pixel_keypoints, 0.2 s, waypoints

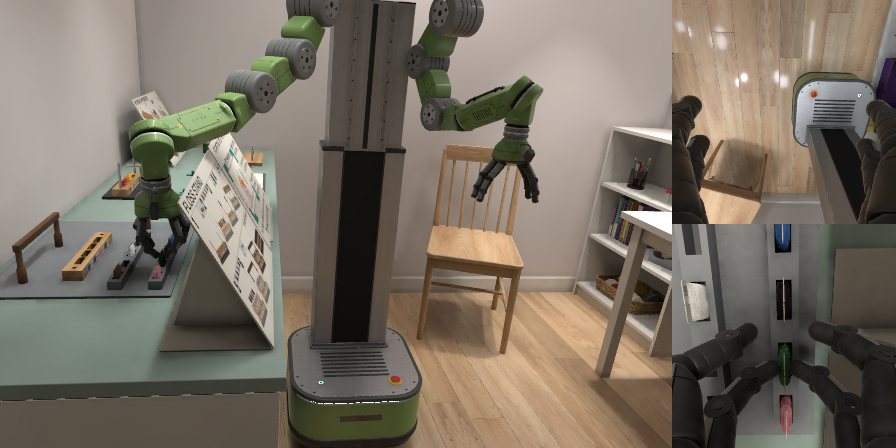R -389 53 1126, -9 85 51, 99 1 16, 40, tips 18 -28 146, 18 28 146, -18 12 148, -18 -12 148. L 437 -73 1295, -6 94 33, -99 -1 -14, 126, tips 18 74 147, 18 -74 147, -18 -74 147, -18 74 147. Base. Camera 502, 6 -94 -33

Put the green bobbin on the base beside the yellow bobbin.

R322450494314520495339520494t500500500i500500500m500486495r500513495 L675388500 B500500500
